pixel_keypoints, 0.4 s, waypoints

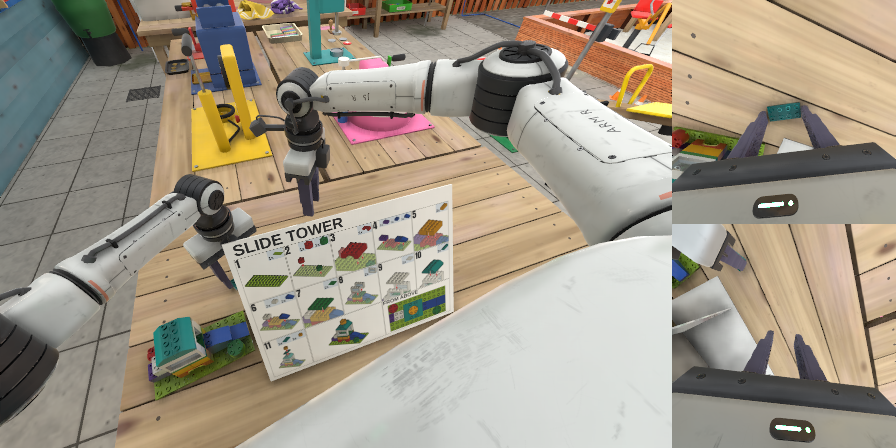R -59 -49 641, 0 64 77, 21 -75 62, 39. L -231 117 658, 0 64 77, 66 -58 49, 64. Base. Head -29 50. Camera 609, 0 -64 -77

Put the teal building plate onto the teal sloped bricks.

R470405500471480500478454500 L390531513 B500500500
